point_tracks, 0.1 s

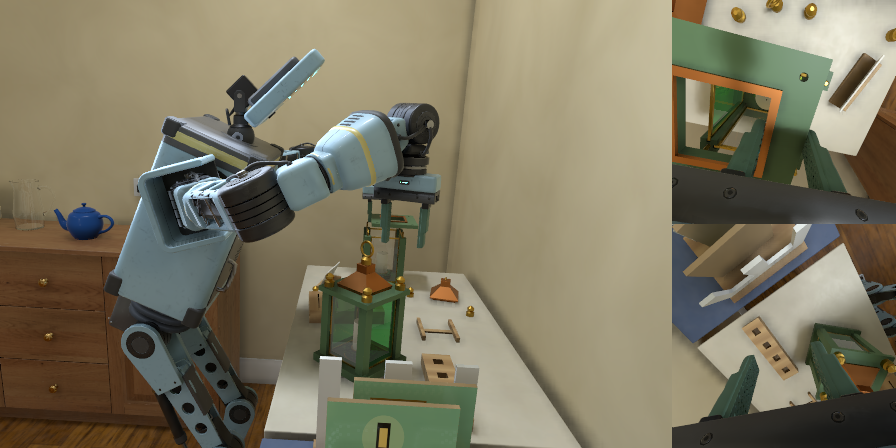R 124 26 905, -5 97 23, -92 -13 36, 56. L 145 -18 1740, -5 97 24, -100 -5 2, 39. Base. Camera 622, 5 -97 -24
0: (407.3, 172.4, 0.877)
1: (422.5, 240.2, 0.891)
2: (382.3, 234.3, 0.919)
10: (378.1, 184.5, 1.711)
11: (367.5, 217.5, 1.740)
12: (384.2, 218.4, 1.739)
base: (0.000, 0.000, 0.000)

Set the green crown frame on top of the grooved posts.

0: (407.4, 172.5, 0.877)
1: (422.6, 240.2, 0.891)
2: (382.4, 234.4, 0.919)
10: (371.8, 184.9, 1.715)
11: (362.7, 218.0, 1.744)
12: (376.5, 218.7, 1.743)
